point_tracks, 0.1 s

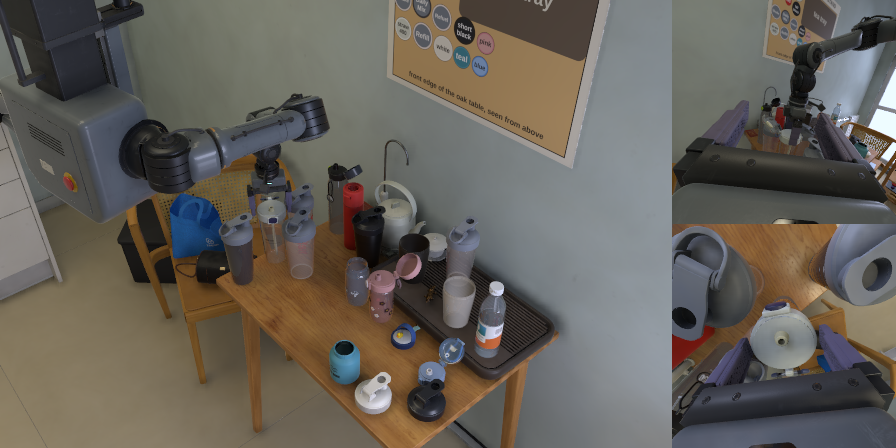R -190 -45 2029, 2 78 62, -99 12 -11, 94. L -461 -195 1965, 98 -20 -5, 8 62 -78, 94. Base. Camera 1410, -2 -78 -62
0: (266.9, 173.7, 1.955)
1: (289.5, 205.4, 2.036)
2: (250.7, 209.7, 2.023)
10: (132.0, 163.2, 1.972)
11: (170.6, 165.6, 1.921)
12: (174.6, 144.0, 2.010)
base: (0.000, 0.000, 0.000)

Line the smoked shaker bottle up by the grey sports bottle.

0: (265.9, 166.1, 1.939)
1: (288.8, 198.4, 2.020)
2: (249.7, 202.9, 2.006)
10: (132.1, 163.3, 1.972)
11: (170.7, 165.7, 1.921)
12: (174.6, 144.0, 2.010)
